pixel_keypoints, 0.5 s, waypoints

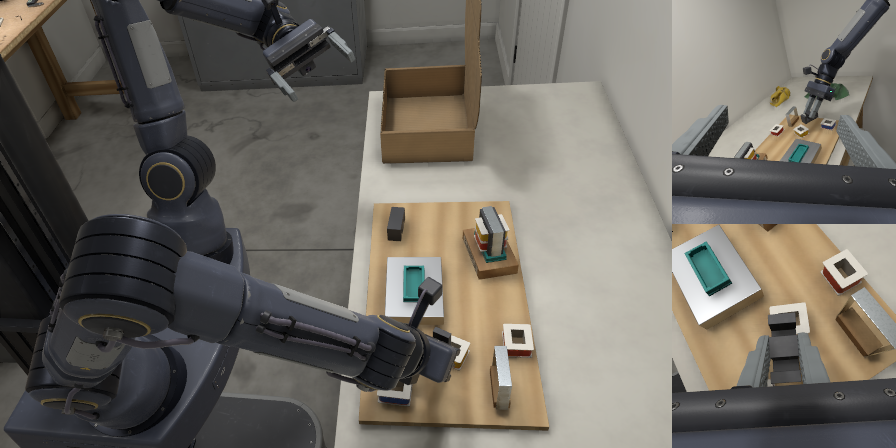R 147 187 899, 43 16 89, 83 31 -46, 26. L -28 -260 1029, 46 62 -63, -82 58 -3, 110. Camera 850, -11 -73 -68

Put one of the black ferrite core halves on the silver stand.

R575591594568591586588592604 L454231501
